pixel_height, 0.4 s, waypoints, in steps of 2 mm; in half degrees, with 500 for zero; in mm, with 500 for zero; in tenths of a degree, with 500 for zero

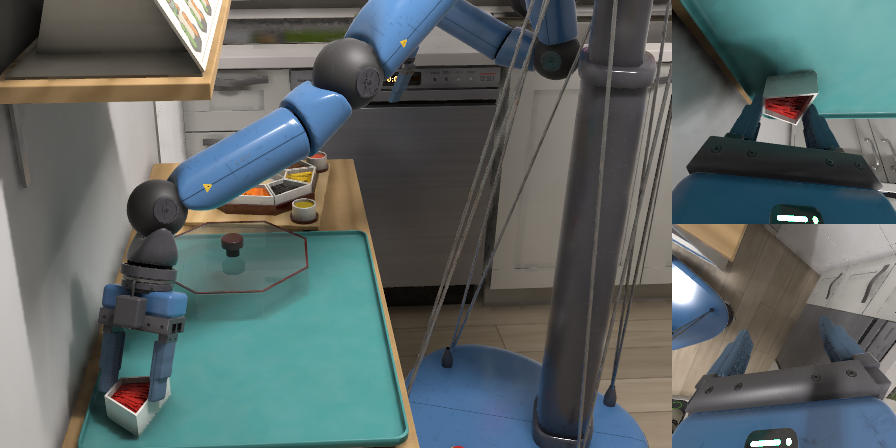R 97 563 1842, -32 93 16, -66 -34 66, 94. L -252 654 863, -13 88 -45, 96 0 -28, 56. Base. Camera 1479, 0 44 90, 100 0 0

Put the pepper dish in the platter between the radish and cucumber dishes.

R377083458499499499500 L131371422500501500492 B500500500
